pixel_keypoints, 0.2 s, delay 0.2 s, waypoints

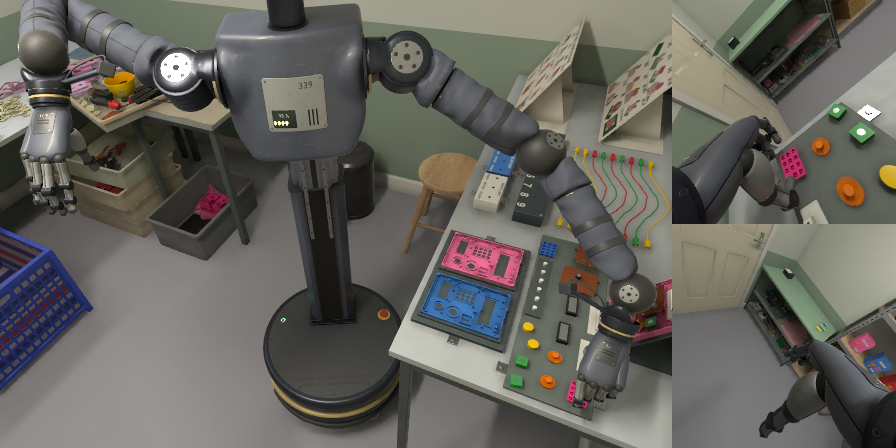R -448 -68 817, 7 73 68, 1 68 -73, 96, tips 15 -12 123, 21 106 124, 4 106 125, -13 107 122, -28 104 102. L 484 325 921, 7 73 68, 53 -61 59, 36, tips 15 -12 112, 15 -82 113, 6 -44 74, -10 -40 66, -21 -39 59. Base. Camera 1740, -7 -73 -68

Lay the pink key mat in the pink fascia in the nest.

R213353500 L759695501744724503738762499t499501501i500500500m500500500r500500500l500500500 B500500500
